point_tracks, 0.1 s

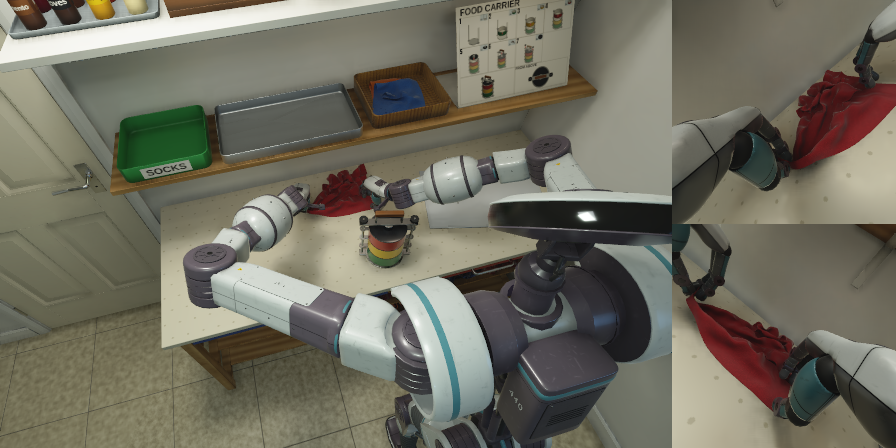R 136 -97 1551, -8 41 91, -48 -81 32, 34, tips 22 33 152, 30 87 154, 6 87 155. L -122 -59 1503, 2 51 86, 2 86 -51, 0, tips 21 -54 150, 31 -71 154, 6 -64 151. Base. Camera 2036, -2 -58 -81
0: (374.1, 183.7, 1.442)
1: (372.3, 204.1, 1.542)
2: (365.4, 193.4, 1.560)
3: (0.022, 0.033, 0.152)
4: (0.030, 0.087, 0.154)
5: (0.006, 0.087, 0.155)
10: (300.7, 189.7, 1.400)
11: (303.5, 210.0, 1.498)
12: (303.6, 205.6, 1.508)
13: (0.021, -0.054, 0.150)
14: (0.031, -0.071, 0.154)
15: (0.006, -0.064, 0.151)
base: (0.000, 0.000, 0.000)

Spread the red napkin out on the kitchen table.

0: (373.7, 183.6, 1.445)
1: (372.7, 205.0, 1.543)
2: (365.1, 193.5, 1.563)
3: (0.022, 0.028, 0.153)
4: (0.030, 0.088, 0.154)
10: (300.7, 189.7, 1.400)
11: (303.5, 210.0, 1.498)
12: (303.6, 205.7, 1.508)
13: (0.024, -0.069, 0.144)
14: (0.030, -0.056, 0.148)
15: (0.007, -0.064, 0.151)
